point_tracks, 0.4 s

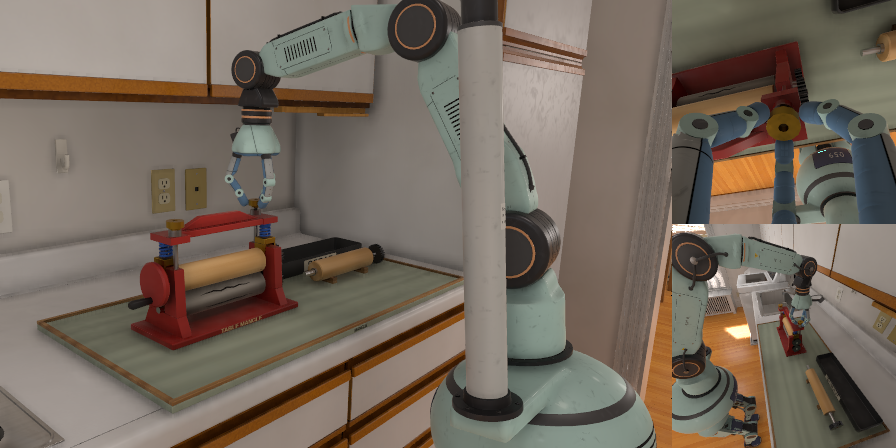R -161 -50 1167, -3 98 20, 99 1 11, 30, tips 0 -23 147, 21 12 146, -20 12 147. Base. Camera 426, 4 -98 -21
0: (255.5, 138.3, 1.143)
1: (242.6, 198.1, 1.164)
2: (267.8, 198.5, 1.170)
3: (0.000, -0.023, 0.147)
4: (0.021, 0.012, 0.146)
5: (-0.020, 0.012, 0.147)
base: (0.000, 0.000, 0.000)

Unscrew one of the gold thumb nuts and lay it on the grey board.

0: (256.0, 138.2, 1.143)
1: (248.5, 197.6, 1.171)
2: (262.5, 198.8, 1.163)
3: (0.000, -0.017, 0.145)
4: (0.015, 0.008, 0.145)
5: (-0.013, 0.007, 0.145)
